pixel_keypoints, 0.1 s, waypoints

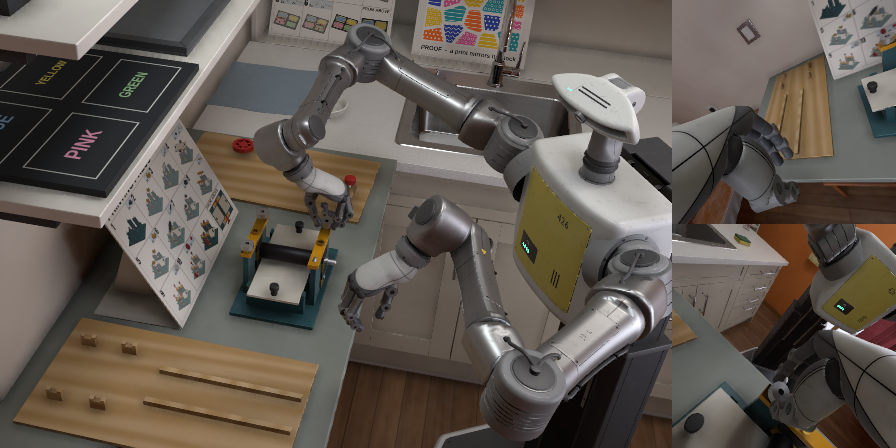R -21 -6 1822, -6 79 61, 100 3 5, 18, tips 16 34 134, 26 69 136, 6 67 134, -11 44 67. L 57 164 1542, -6 79 61, 95 -13 27, 30, tips 15 -28 134, 25 -74 135, 7 -73 135, -11 -74 131. Base. Camera 1235, 6 -80 -60

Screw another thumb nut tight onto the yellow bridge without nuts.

R492425502485491504494496498t501516495i498488497m500496499r500500497 L536556500545628501516636500t500500500i499499500m500501500r500500500 B500500500
